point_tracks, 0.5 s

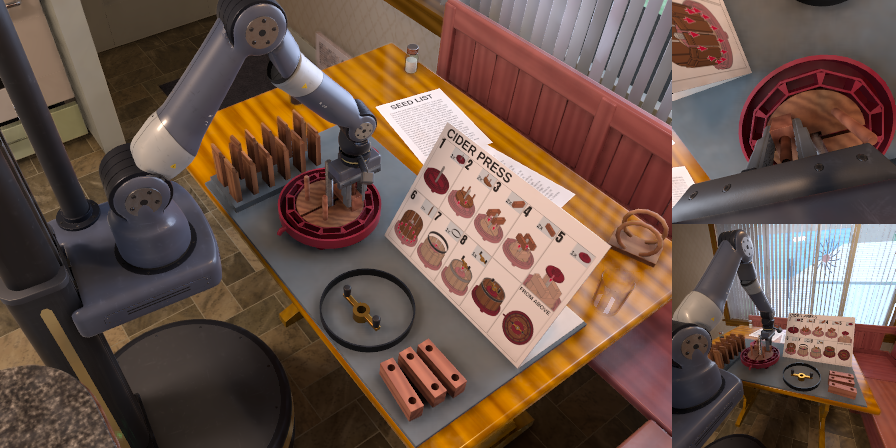R 41 -60 1457, 0 68 73, -83 41 -37, 27. Base. Camera 1862, 0 -68 -73
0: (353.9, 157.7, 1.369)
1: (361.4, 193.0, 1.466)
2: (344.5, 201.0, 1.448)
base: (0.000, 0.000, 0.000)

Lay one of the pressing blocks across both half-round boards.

0: (353.7, 158.0, 1.369)
1: (363.8, 192.1, 1.469)
2: (341.6, 202.6, 1.445)
